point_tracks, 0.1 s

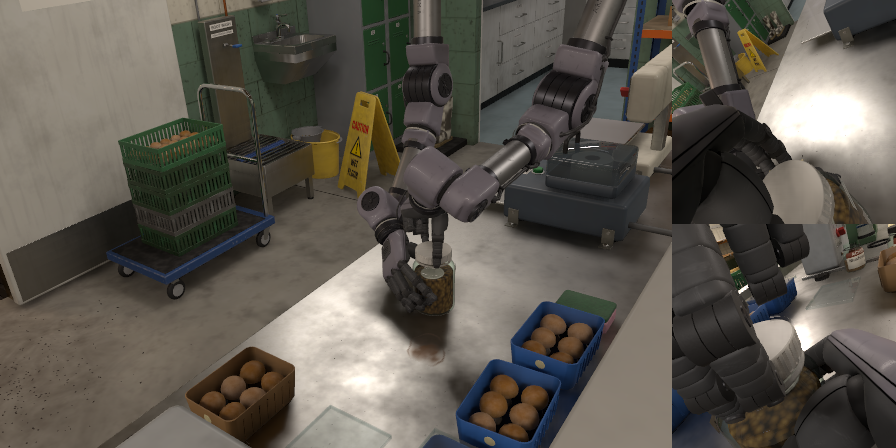R 194 119 1196, 77 62 -16, -49 42 -76, 73, tips 15 3 125, 25 95 127, 5 88 125, -15 90 122, -37 90 109. L 183 48 1167, 8 89 44, -1 45 -90, 64, tips 15 -6 124, 24 -85 125, 5 -85 125, -12 -43 56, -28 -40 51. Base. Camera 697, -8 -89 -44
0: (386.9, 245.6, 1.215)
1: (444.3, 272.8, 1.232)
2: (426.4, 296.9, 1.160)
3: (0.015, 0.003, 0.125)
4: (0.025, 0.095, 0.127)
5: (0.005, 0.088, 0.125)
6: (-0.015, 0.090, 0.122)
7: (-0.037, 0.090, 0.109)
10: (431.8, 190.3, 1.113)
11: (435.5, 259.8, 1.129)
12: (429.5, 238.3, 1.204)
13: (0.015, -0.006, 0.124)
14: (0.024, -0.085, 0.125)
15: (0.005, -0.085, 0.125)
16: (-0.012, -0.043, 0.056)
17: (-0.028, -0.040, 0.051)
base: (0.000, 0.000, 0.000)

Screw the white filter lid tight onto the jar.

0: (387.1, 245.4, 1.215)
1: (443.0, 274.6, 1.226)
2: (428.0, 294.6, 1.166)
3: (0.017, 0.044, 0.120)
4: (0.026, 0.079, 0.129)
5: (0.005, 0.072, 0.123)
6: (-0.016, 0.084, 0.122)
10: (431.3, 190.3, 1.114)
11: (437.1, 259.4, 1.130)
12: (427.0, 238.5, 1.204)
13: (0.015, -0.008, 0.124)
15: (0.005, -0.086, 0.125)
17: (-0.027, -0.040, 0.051)
